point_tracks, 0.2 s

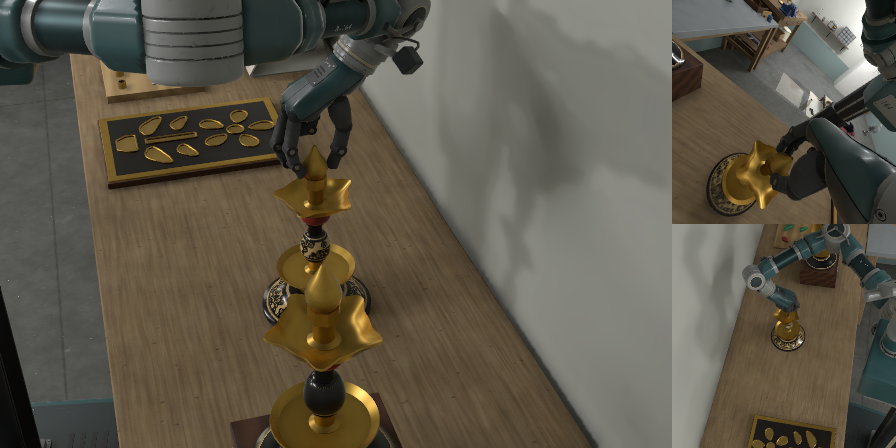R -26 -80 1242, -1 82 57, -95 18 -26, 30, tips 15 24 125, 24 69 125, 6 70 125, -10 40 66, -21 39 59. Base. Camera 888, 0 -82 -58
0: (313.8, 76.7, 1.174)
1: (332.9, 158.1, 1.249)
2: (295.9, 164.3, 1.235)
3: (0.015, 0.024, 0.125)
4: (0.024, 0.069, 0.125)
5: (0.006, 0.070, 0.125)
6: (-0.010, 0.040, 0.066)
7: (-0.021, 0.039, 0.059)
base: (0.000, 0.000, 0.000)

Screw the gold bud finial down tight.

0: (313.2, 78.0, 1.175)
1: (327.3, 162.6, 1.243)
2: (301.3, 161.9, 1.244)
3: (0.016, 0.031, 0.123)
4: (0.023, 0.066, 0.125)
5: (0.006, 0.067, 0.124)
6: (-0.010, 0.040, 0.063)
7: (-0.020, 0.039, 0.056)
